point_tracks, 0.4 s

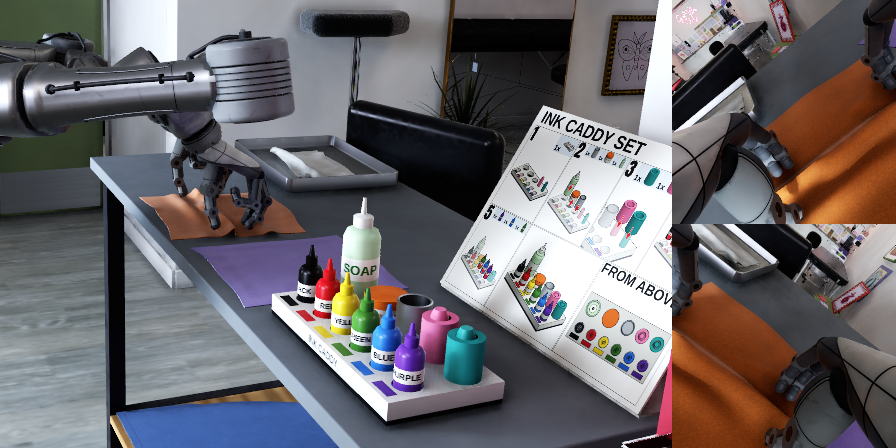R -172 -7 1631, -9 95 29, 90 -5 44, 40, tips 14 23 134, 26 78 135, 7 79 136, -11 43 72. L -250 -64 1793, -8 95 29, -93 4 -37, 39, tips 14 -23 134, 26 -79 136, 7 -79 135, -11 -43 72. Base. Camera 525, 6 -95 -31
0: (235.1, 147.8, 1.596)
1: (213.8, 219.4, 1.618)
2: (247.8, 217.6, 1.645)
3: (0.014, 0.023, 0.134)
4: (0.026, 0.078, 0.135)
5: (0.007, 0.079, 0.136)
6: (-0.011, 0.043, 0.072)
10: (200.4, 123.2, 1.758)
11: (181.8, 188.4, 1.782)
12: (213.6, 187.7, 1.804)
13: (0.014, -0.023, 0.134)
14: (0.026, -0.079, 0.136)
15: (0.007, -0.079, 0.135)
16: (-0.011, -0.043, 0.072)
base: (0.000, 0.000, 0.000)

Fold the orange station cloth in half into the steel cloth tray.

0: (233.5, 149.7, 1.596)
1: (215.5, 221.9, 1.621)
2: (249.5, 218.3, 1.647)
4: (0.026, 0.079, 0.135)
5: (0.007, 0.078, 0.135)
10: (199.3, 125.5, 1.757)
11: (183.4, 191.3, 1.784)
12: (215.2, 189.1, 1.805)
14: (0.026, -0.079, 0.135)
